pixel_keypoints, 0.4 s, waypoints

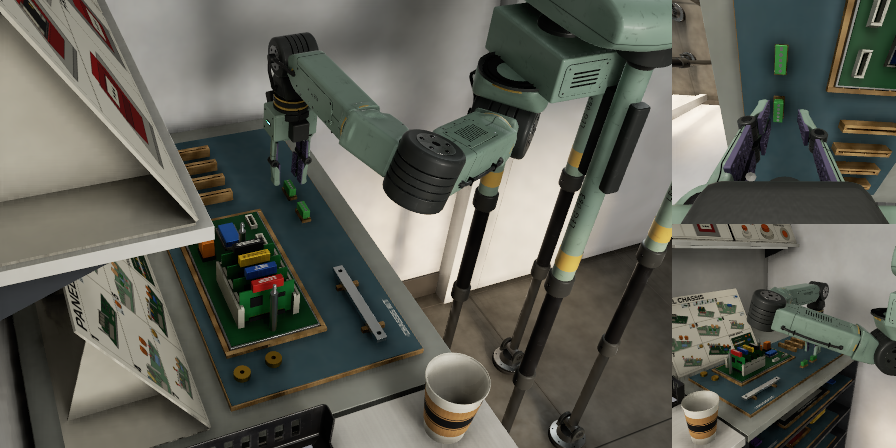R -92 -97 1445, -8 77 64, -88 24 -40, 35. Base. Camera 932, 8 -76 -64

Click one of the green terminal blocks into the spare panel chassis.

R457339505467415504441424506 B500500500
